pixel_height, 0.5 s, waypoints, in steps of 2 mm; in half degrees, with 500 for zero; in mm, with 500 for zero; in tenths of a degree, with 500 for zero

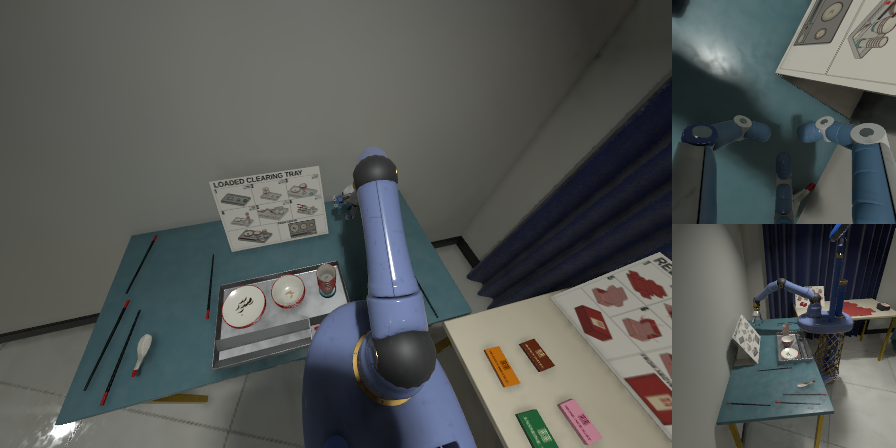R 34 725 651, -36 93 0, -22 -9 97, 32, tips 0 -24 132, 20 12 132, -21 12 133. Base. Camera 1602, 0 78 62, 100 0 0

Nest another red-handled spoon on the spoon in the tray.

R343210439t500500500i500500500m500500500 B559488500
